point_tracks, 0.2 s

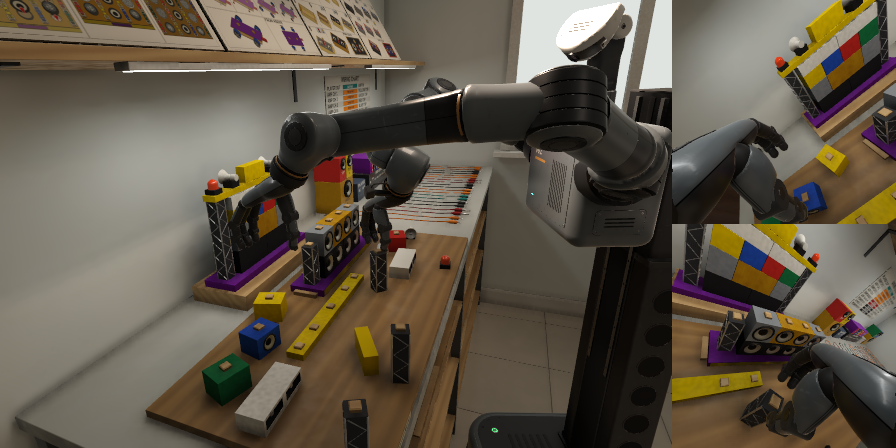R 97 40 958, 5 94 33, -40 -29 87, 43, tips 17 17 124, 26 76 125, 6 77 125, -15 77 121. L -120 29 764, 5 94 34, 91 9 -40, 73, tips 17 -2 124, 28 -91 125, 6 -91 125, -17 -91 121. Base. Camera 508, -5 -94 -34
0: (375.6, 190.3, 0.918)
1: (383.2, 244.4, 0.931)
2: (370.1, 235.7, 0.986)
3: (0.017, 0.017, 0.124)
4: (0.026, 0.076, 0.125)
5: (0.006, 0.077, 0.125)
6: (-0.015, 0.077, 0.121)
10: (263.5, 175.5, 0.724)
11: (292.2, 241.4, 0.746)
12: (249.9, 235.9, 0.783)
13: (0.017, -0.002, 0.124)
14: (0.028, -0.091, 0.125)
15: (0.006, -0.091, 0.125)
16: (-0.017, -0.091, 0.121)
base: (0.000, 0.000, 0.000)

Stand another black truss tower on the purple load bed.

0: (376.1, 198.3, 0.926)
1: (383.5, 252.0, 0.938)
2: (370.3, 243.1, 0.992)
3: (0.017, 0.018, 0.124)
4: (0.026, 0.077, 0.125)
6: (-0.016, 0.077, 0.121)
10: (263.4, 175.6, 0.724)
11: (292.0, 241.4, 0.746)
12: (249.8, 236.0, 0.783)
14: (0.027, -0.091, 0.125)
15: (0.006, -0.092, 0.125)
16: (-0.016, -0.091, 0.121)
